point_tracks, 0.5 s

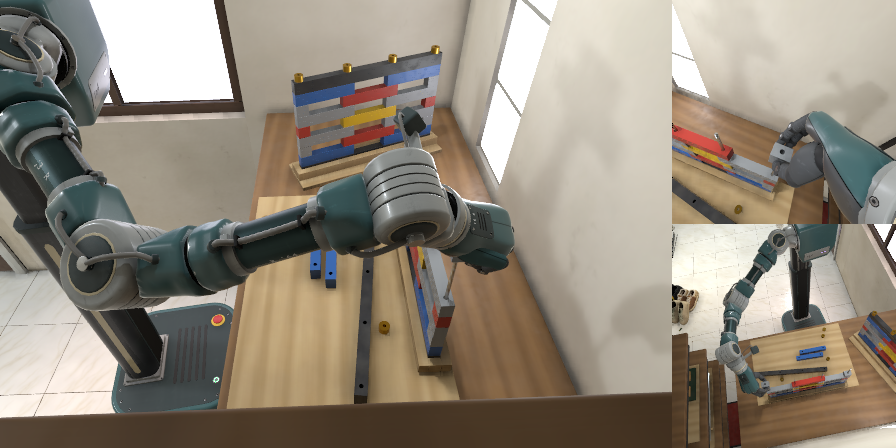R 170 28 582, 1 36 93, 100 -5 1, 17, tips 15 29 124, 23 62 125, 6 61 125, -10 43 56, -22 42 51. Base. Camera 743, -2 -72 -70
0: (488.4, 209.1, 0.470)
1: (446.4, 244.6, 0.582)
2: (473.6, 243.3, 0.582)
3: (0.015, 0.029, 0.124)
4: (0.023, 0.062, 0.125)
5: (0.006, 0.061, 0.125)
6: (-0.010, 0.043, 0.056)
7: (-0.022, 0.042, 0.051)
base: (0.000, 0.000, 0.000)

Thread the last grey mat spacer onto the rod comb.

0: (484.4, 220.3, 0.482)
1: (449.2, 252.8, 0.594)
2: (465.5, 252.0, 0.594)
3: (0.016, 0.045, 0.119)
4: (0.022, 0.055, 0.123)
5: (0.006, 0.055, 0.122)
6: (-0.010, 0.042, 0.056)
7: (-0.021, 0.041, 0.051)
